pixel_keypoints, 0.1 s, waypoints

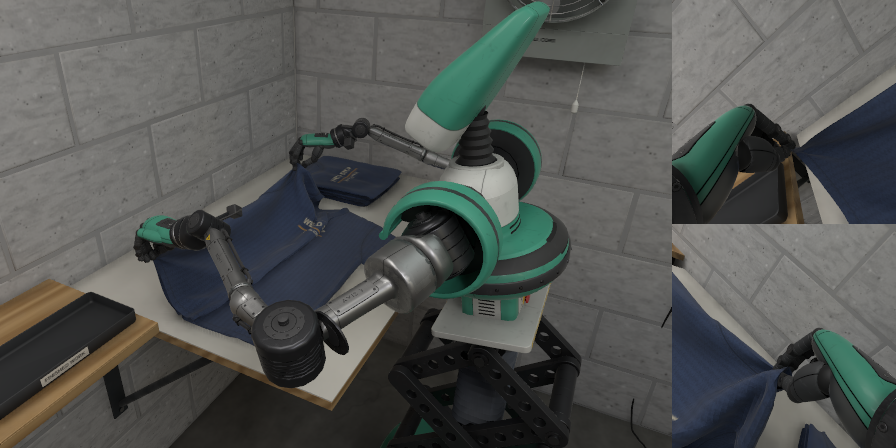R -112 -171 1593, -47 76 44, -88 -45 -16, 0, tips 14 45 122, 23 56 126, 5 57 126, -12 49 122, -28 51 110. L -384 63 1141, -41 65 64, 74 65 -20, 0, tips 13 -50 122, 23 -56 127, 3 -46 123, -13 -47 122, -28 -49 110. Base. Camera 1563, 1 -88 -47

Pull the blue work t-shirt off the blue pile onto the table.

R476367507461419506455416506t506531481i496477489m499488494r500501500l500501500 L327491508321549508315540508t508467477i496529486m502507496r500500500
